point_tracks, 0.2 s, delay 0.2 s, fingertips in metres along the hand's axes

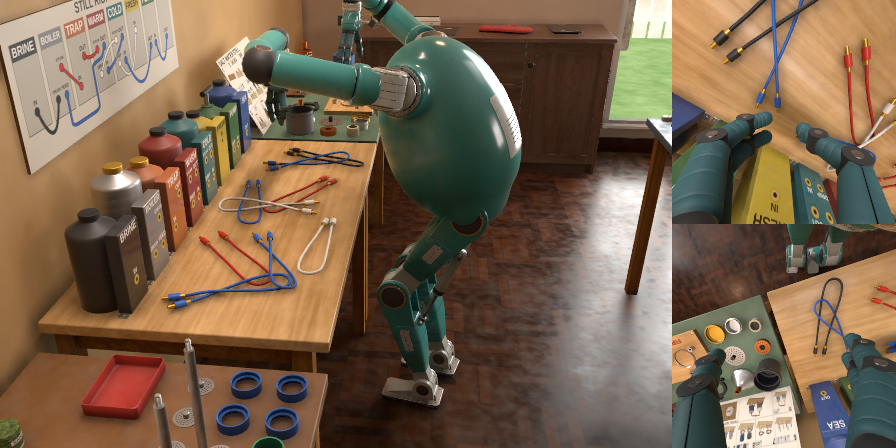R 52 -534 2196, 1 89 45, -37 43 -82, 126, tips 0 -75 146, 12 74 147, -12 74 147. L -175 -321 2071, -1 91 41, 44 37 -82, 25, tips 0 22 145, 12 -21 146, -12 -21 146. Base. Camera 821, -2 -89 -45
0: (350.9, 19.0, 2.142)
1: (358.9, 52.3, 2.257)
2: (342.8, 62.5, 2.136)
3 thumb: (0.000, -0.075, 0.146)
4 index: (0.012, 0.074, 0.147)
5 middle: (-0.012, 0.074, 0.147)
10: (276.6, 77.9, 2.022)
11: (280.3, 119.3, 2.053)
12: (274.8, 115.6, 2.090)
13 thumb: (0.000, 0.022, 0.145)
14 index: (0.012, -0.021, 0.146)
15 middle: (-0.012, -0.021, 0.146)
base: (0.000, 0.000, 0.000)

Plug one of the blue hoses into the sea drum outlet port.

10: (271.0, 106.6, 2.062)
11: (274.6, 146.8, 2.091)
12: (269.2, 142.8, 2.129)
